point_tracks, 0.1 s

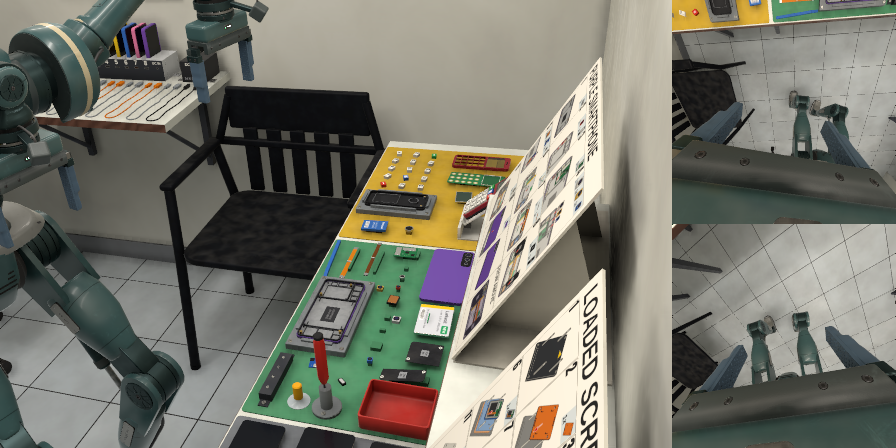R -434 -7 1065, 7 86 51, -56 46 -69, 110. L -197 -251 1299, 7 86 51, -56 46 -69, 110. Base. Camera 759, -7 -86 -51
0: (15.9, 144.1, 1.003)
1: (75.4, 199.2, 1.110)
2: (1.1, 239.4, 1.020)
10: (215.1, 16.4, 1.238)
11: (200.7, 95.6, 1.254)
12: (248.5, 72.0, 1.344)
base: (0.000, 0.000, 0.000)

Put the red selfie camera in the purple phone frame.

0: (17.5, 144.6, 1.003)
1: (76.7, 199.7, 1.110)
2: (2.5, 239.8, 1.020)
10: (216.6, 17.1, 1.238)
11: (201.9, 96.2, 1.255)
12: (249.7, 72.7, 1.345)
base: (0.024, 0.011, 0.024)
